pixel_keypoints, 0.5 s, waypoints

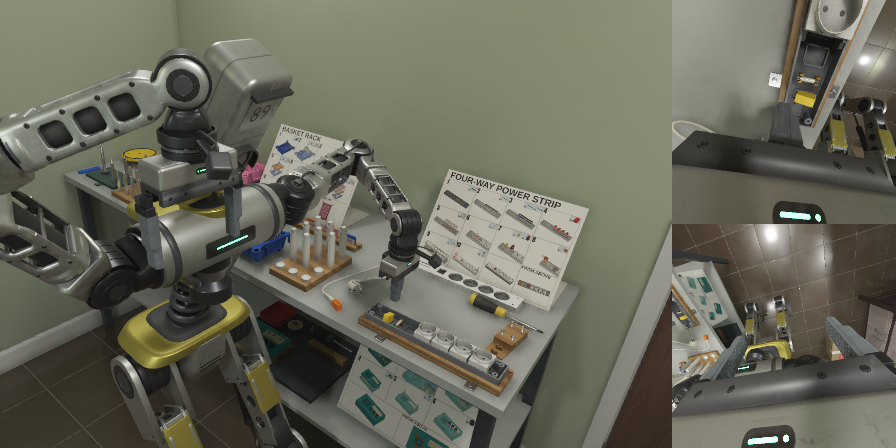R -183 23 649, -5 89 45, -64 31 -70, 110. L 150 182 1252, -7 88 47, -64 32 -70, 0. Base. Camera 793, 5 -89 -45

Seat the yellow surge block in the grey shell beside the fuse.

R354395500 L558561485550626481556619486 B500500500
